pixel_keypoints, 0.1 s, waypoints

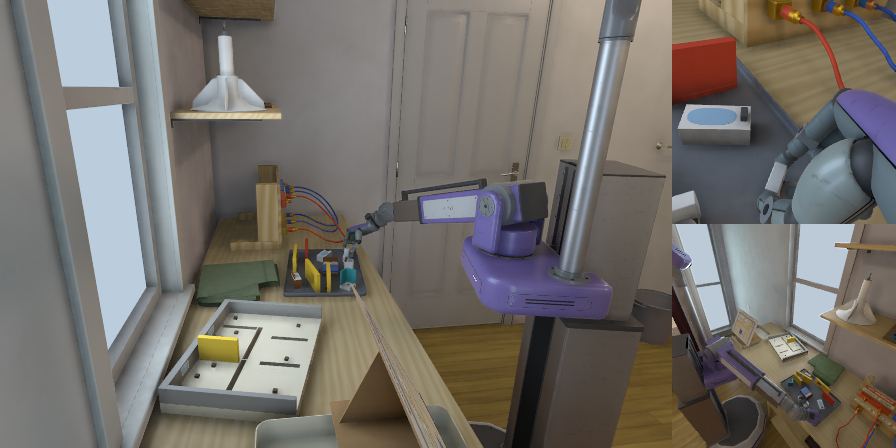R 49 105 1750, -39 92 -5, -67 -24 71, 6, tips 15 28 122, 16 65 122, 6 34 79, -8 30 72, -17 31 64. Base. Camera 1471, 1 -95 -30

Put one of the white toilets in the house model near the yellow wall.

R522487495512526497509526492t500505499i500496499m500500500r500500499l500500501 B500499500
